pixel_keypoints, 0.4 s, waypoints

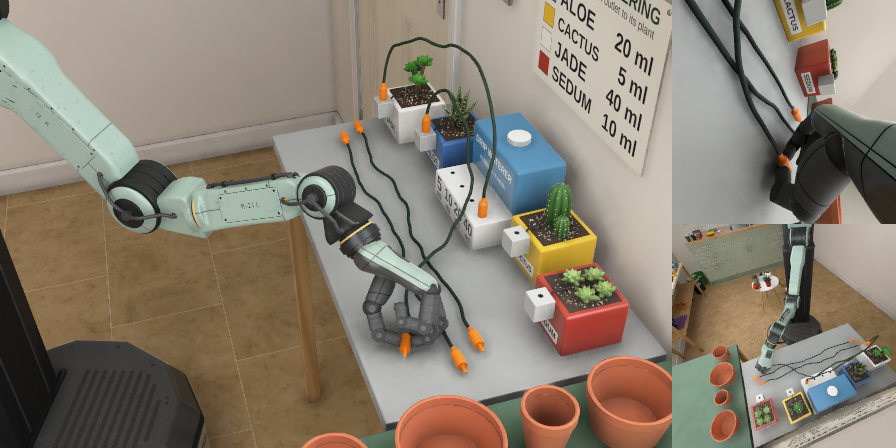R 104 186 1231, -3 100 0, 99 3 -13, 2, tips 22 40 128, 24 71 130, 8 52 87, -13 48 77. Camera 907, -5 -79 -61

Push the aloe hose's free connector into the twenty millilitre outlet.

R571557496561677496573678496t501512494i502488495m500500494r500500496
